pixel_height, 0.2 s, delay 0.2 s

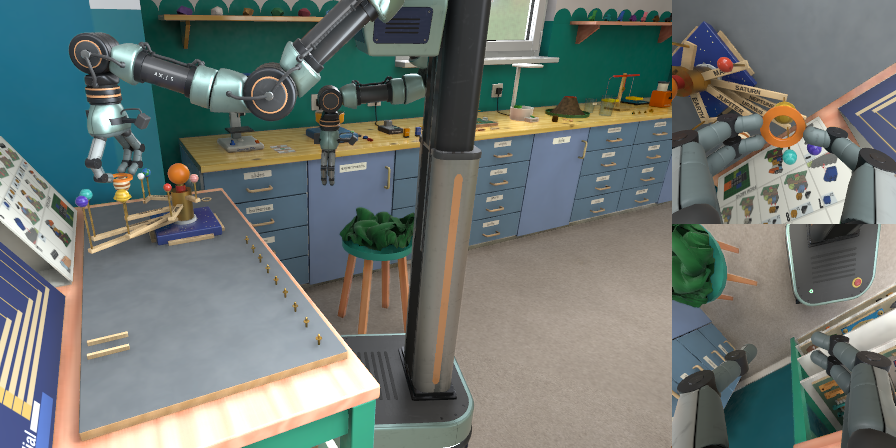R -17 431 1394, 0 100 3, -7 3 -100, 60, tips 0 -39 146, 12 38 146, -12 38 146. L -430 284 895, 0 100 0, -23 0 -97, 38, tips 0 28 130, 12 -28 131, -12 -27 130. Base. Camera 477, 0 39 92, 100 -1 0

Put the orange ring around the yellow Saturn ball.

R328175046500500500501t500500500i500501500m500501500 L118178192500500500485t500494498i500505499m500504498 B500500500
